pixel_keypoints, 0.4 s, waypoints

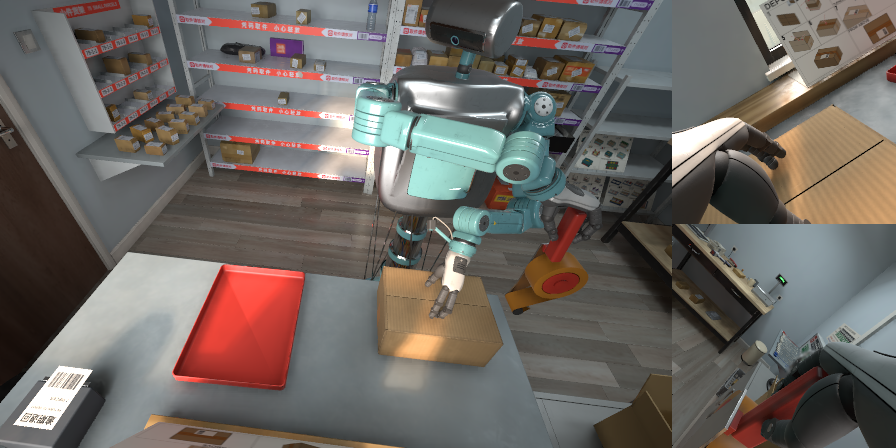R 462 22 624, 22 79 57, 97 -10 -24, 17, tips 16 31 124, 22 62 125, 4 64 125. L 251 192 806, -33 72 62, 9 -62 78, 84, tips 16 1 126, 21 -100 126, 5 -94 125. Base. Camera 797, 6 -75 -66

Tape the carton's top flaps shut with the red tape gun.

R737490601713555589724555598t503527489i499482493m500489496 L619568509590586512597638505t499503499i500500500m500496500 B500499500
